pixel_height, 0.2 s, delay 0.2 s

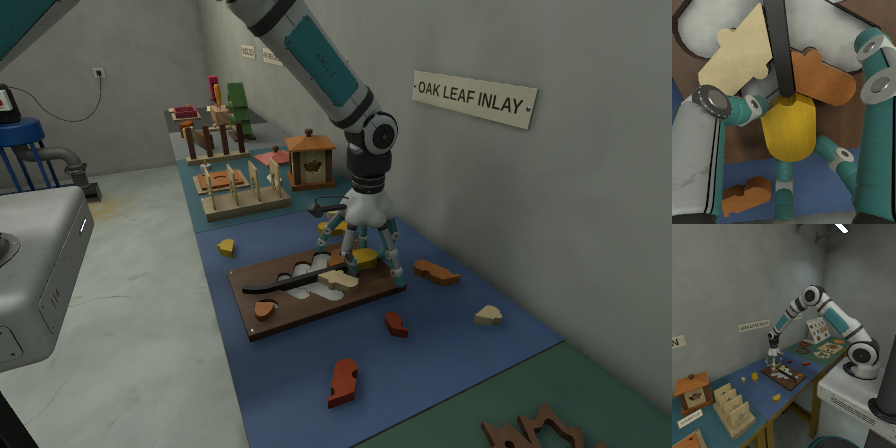R 54 400 599, -1 100 2, 60 -1 80, 55, tips 0 -35 146, 89 -29 145, 21 29 146, -20 28 147, -96 -31 142. Base. Camera 439, 0 48 88, 100 1 0

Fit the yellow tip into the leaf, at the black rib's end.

R362259031500500500485t500509497i500500500m494494497r506494497l500500500 B500500500
